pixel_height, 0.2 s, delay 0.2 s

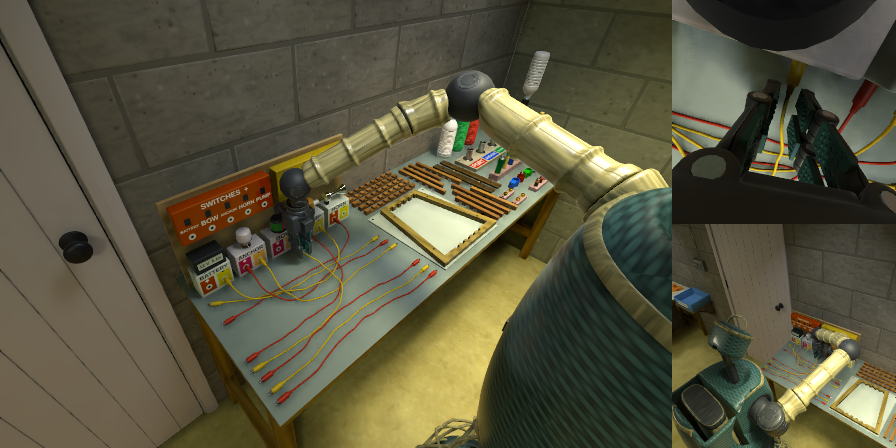R -102 720 774, 1 100 -1, 74 0 67, 20. Camera 762, 0 63 78, 100 -1 0

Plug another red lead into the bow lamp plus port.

R301246059500499500500
